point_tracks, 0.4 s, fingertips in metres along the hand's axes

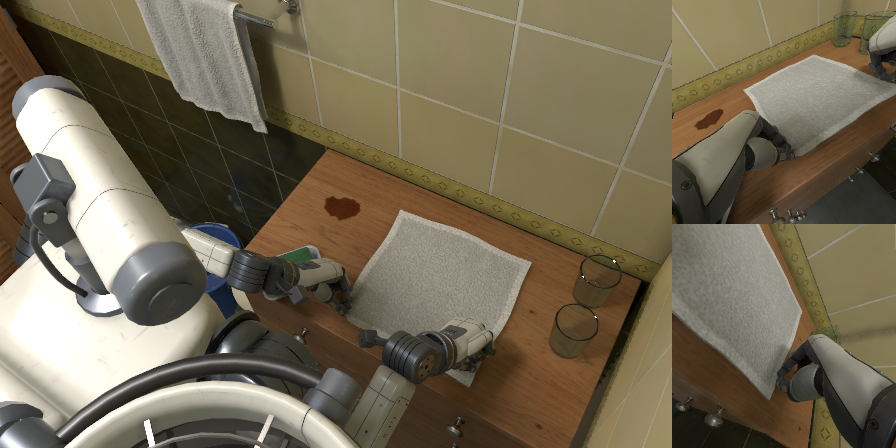R 230 237 1016, 44 66 61, 50 -74 44, 0, tips 13 42 123, 16 54 125, 6 43 68, -10 41 59, -22 40 53. L 11 156 1116, 38 72 58, -68 64 -35, 0, tips 18 -44 126, 18 -58 126, 6 -45 63, -10 -43 56, -22 -42 51. Camera 1011, -11 -57 -81
0: (447.3, 322.6, 0.942)
1: (467.6, 367.1, 1.011)
2: (472.3, 357.2, 1.020)
3 thumb: (0.013, 0.042, 0.123)
4 index: (0.016, 0.054, 0.125)
5 middle: (0.006, 0.043, 0.068)
6 ring: (-0.010, 0.041, 0.059)
7 little: (-0.022, 0.040, 0.053)
10: (315.4, 262.1, 1.046)
11: (337.2, 309.9, 1.112)
12: (344.5, 302.5, 1.119)
13 thumb: (0.018, -0.044, 0.126)
14 index: (0.018, -0.058, 0.126)
15 middle: (0.006, -0.045, 0.063)
16 ring: (-0.010, -0.043, 0.056)
17 little: (-0.022, -0.042, 0.051)

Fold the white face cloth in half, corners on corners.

0: (447.8, 321.4, 0.936)
1: (466.5, 369.6, 1.002)
2: (474.4, 353.1, 1.016)
3 thumb: (0.015, 0.027, 0.125)
4 index: (0.015, 0.066, 0.126)
5 middle: (0.006, 0.043, 0.071)
6 ring: (-0.010, 0.040, 0.065)
7 little: (-0.021, 0.040, 0.058)
10: (316.0, 263.3, 1.049)
11: (337.3, 310.9, 1.115)
12: (344.5, 303.6, 1.122)
13 thumb: (0.017, -0.065, 0.118)
14 index: (0.020, -0.038, 0.118)
16 ring: (-0.010, -0.044, 0.056)
